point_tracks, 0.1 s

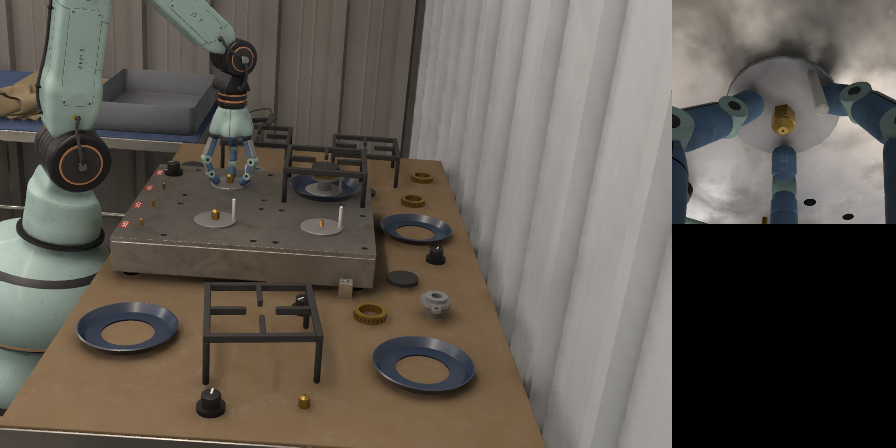R -222 -103 1710, -7 93 37, 1 37 -93, 41, tips 0 -23 147, 27 15 148, -27 16 148. Base. Camera 659, 7 -93 -37
0: (230.9, 118.8, 1.665)
1: (231.2, 169.6, 1.738)
2: (228.1, 178.8, 1.681)
3: (0.000, -0.023, 0.147)
4: (0.027, 0.015, 0.148)
5: (-0.027, 0.016, 0.148)
base: (0.000, 0.000, 0.000)

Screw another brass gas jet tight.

0: (230.9, 118.8, 1.665)
1: (231.0, 170.3, 1.734)
2: (228.4, 178.0, 1.686)
3: (0.000, -0.020, 0.147)
4: (0.020, 0.011, 0.147)
5: (-0.021, 0.012, 0.147)
